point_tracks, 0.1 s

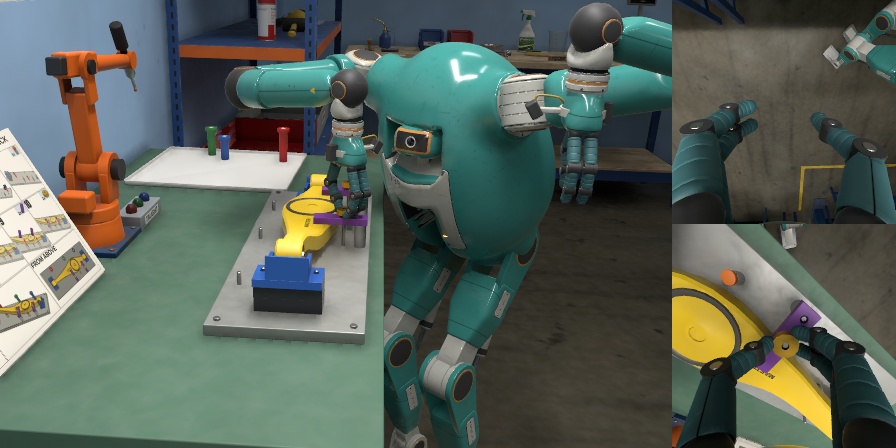R 18 -32 1347, -3 94 35, 62 29 -73, 19, tips 0 -18 145, 12 16 146, -12 19 147. L 361 -58 1052, -3 94 35, 14 -35 93, 59, tips 0 39 145, 12 -38 147, -12 -38 147. Base. Camera 1330, 3 -94 -34
0: (346.0, 147.4, 1.305)
1: (337.9, 204.0, 1.361)
2: (350.1, 209.3, 1.333)
3: (0.000, -0.018, 0.145)
4: (0.012, 0.016, 0.146)
5: (-0.012, 0.019, 0.147)
10: (581.6, 108.2, 1.010)
11: (564.5, 178.2, 1.089)
12: (573.8, 193.4, 1.015)
13: (0.000, 0.039, 0.145)
14: (0.012, -0.038, 0.147)
15: (-0.012, -0.038, 0.147)
base: (0.000, 0.000, 0.000)

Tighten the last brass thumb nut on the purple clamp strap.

0: (346.6, 147.4, 1.305)
1: (343.4, 204.8, 1.357)
2: (346.0, 208.6, 1.336)
3: (0.000, 0.004, 0.135)
4: (0.012, 0.003, 0.141)
5: (-0.012, -0.002, 0.139)
10: (581.7, 108.1, 1.010)
11: (564.6, 178.1, 1.089)
12: (574.0, 193.5, 1.015)
13: (0.000, 0.040, 0.145)
14: (0.012, -0.039, 0.147)
